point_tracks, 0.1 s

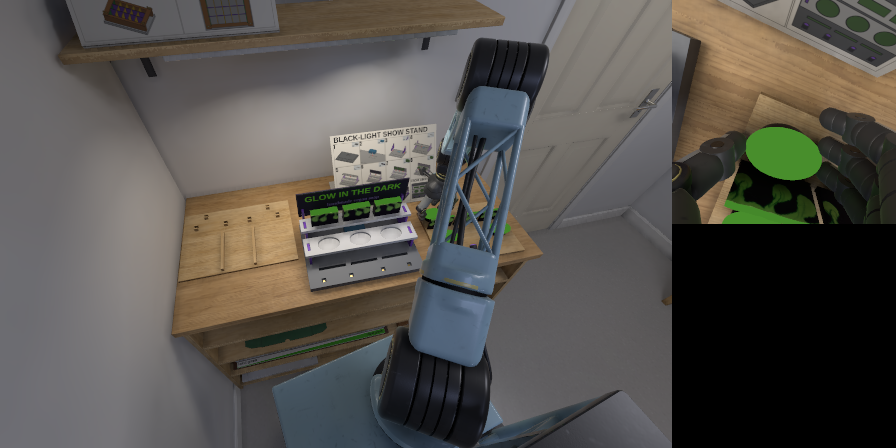R 372 -52 1181, 1 63 78, 85 -42 32, 69, tips 0 -48 176, 30 42 178, 0 44 178, -30 46 178. Base. Camera 1781, 0 -64 -77
0: (438.7, 187.2, 1.087)
1: (422.3, 214.3, 1.166)
2: (439.5, 204.9, 1.195)
3: (0.000, -0.048, 0.176)
4: (0.030, 0.042, 0.178)
5: (0.000, 0.044, 0.178)
6: (-0.030, 0.046, 0.178)
base: (0.000, 0.000, 0.000)

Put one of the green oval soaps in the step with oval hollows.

0: (438.9, 186.9, 1.086)
1: (424.2, 213.0, 1.168)
2: (437.8, 205.6, 1.191)
3: (0.000, -0.021, 0.170)
4: (0.030, 0.031, 0.176)
5: (0.000, 0.032, 0.176)
6: (-0.030, 0.033, 0.176)
